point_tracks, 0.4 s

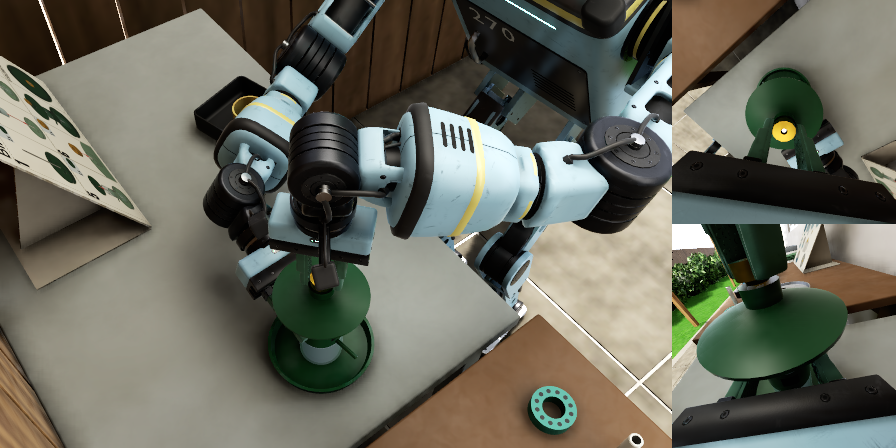R -20 126 909, 59 79 -18, -78 49 -39, 59. L -17 63 825, -2 60 80, -98 -17 10, 29. Camera 889, 2 -60 -80
0: (268.9, 245.6, 0.931)
1: (343.2, 301.6, 0.924)
2: (296.5, 333.8, 0.894)
10: (322.2, 214.9, 0.729)
11: (301.4, 271.5, 0.828)
12: (341.1, 278.7, 0.823)

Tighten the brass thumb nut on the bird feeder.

0: (268.8, 245.3, 0.930)
1: (338.7, 304.2, 0.921)
2: (300.9, 330.3, 0.896)
10: (322.3, 215.1, 0.729)
11: (317.6, 268.9, 0.830)
12: (325.1, 281.5, 0.820)
